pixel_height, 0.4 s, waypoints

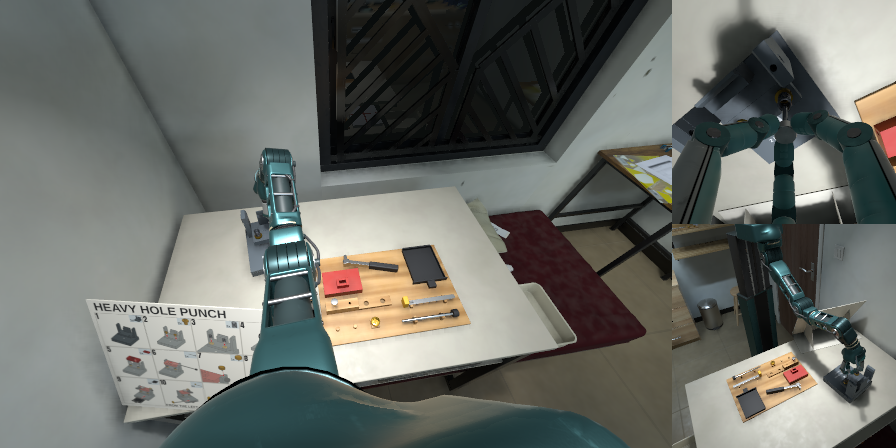R -183 619 565, 1 100 0, 63 0 -77, 14, tips 0 -14 152, 14 8 152, -14 8 152. Base. Head -26 50. Camera 775, 0 77 64, 100 0 0

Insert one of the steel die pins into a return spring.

R277214145500500500487t500513493i482489489m518489489 B500500500
